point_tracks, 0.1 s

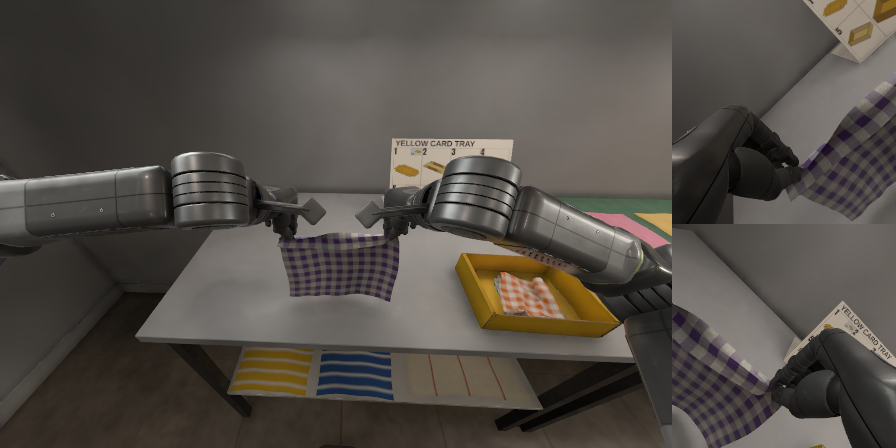R 111 17 445, 1 62 79, -15 -78 61, 0, tips 14 42 125, 22 52 126, 2 50 125, -13 47 122, -28 49 109. L -94 13 450, 0 63 78, -19 76 -62, 0, tips 18 -36 125, 21 -50 125, 2 -47 124, -13 -46 122, -28 -49 109. Base. Head 2 34. Camera 1359, 0 -79 -62
0: (405.1, 186.4, 0.351)
1: (392.2, 235.6, 0.439)
2: (389.2, 227.5, 0.451)
3: (0.014, 0.042, 0.125)
4: (0.022, 0.052, 0.126)
5: (0.002, 0.050, 0.125)
6: (-0.013, 0.047, 0.122)
7: (-0.028, 0.049, 0.109)
10: (275.6, 184.2, 0.356)
11: (286.6, 233.7, 0.444)
12: (289.8, 225.9, 0.456)
13: (0.018, -0.036, 0.125)
14: (0.021, -0.050, 0.125)
15: (0.002, -0.047, 0.124)
16: (-0.013, -0.046, 0.122)
17: (-0.028, -0.049, 0.109)
base: (0.000, 0.000, 0.000)
head: (0.036, 0.594)

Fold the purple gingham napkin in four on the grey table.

0: (408.2, 188.7, 0.330)
1: (394.4, 239.0, 0.419)
2: (391.2, 230.4, 0.431)
3: (0.020, 0.080, 0.104)
4: (0.019, 0.029, 0.115)
5: (0.005, 0.040, 0.119)
10: (271.7, 186.7, 0.335)
11: (284.3, 237.0, 0.424)
12: (287.7, 228.6, 0.436)
13: (0.020, -0.076, 0.104)
14: (0.018, -0.027, 0.114)
15: (0.005, -0.040, 0.119)
17: (-0.028, -0.050, 0.109)
head: (0.034, 0.594)
